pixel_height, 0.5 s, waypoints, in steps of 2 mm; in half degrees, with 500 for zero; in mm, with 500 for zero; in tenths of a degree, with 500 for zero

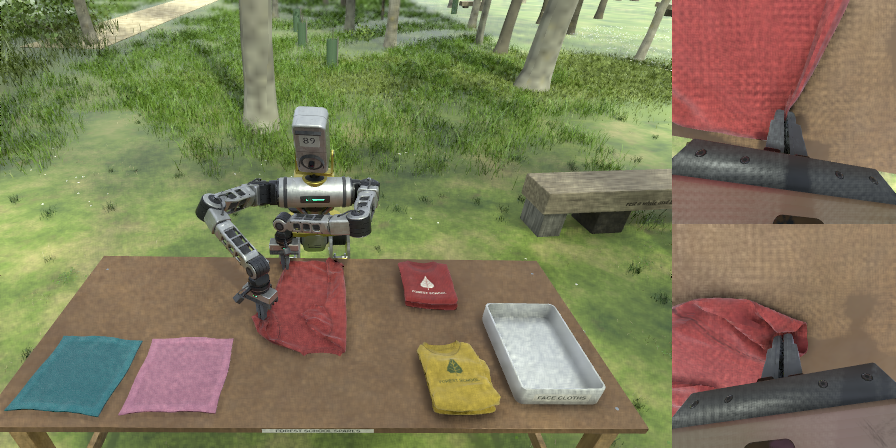R -229 1047 1029, 0 100 0, -87 0 49, 3. L -177 1049 1300, 0 100 0, -100 0 -1, 3. Base. Camera 1803, 1 54 84, 100 -2 0

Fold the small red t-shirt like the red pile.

R266304401501480508503 L287261388500500516497
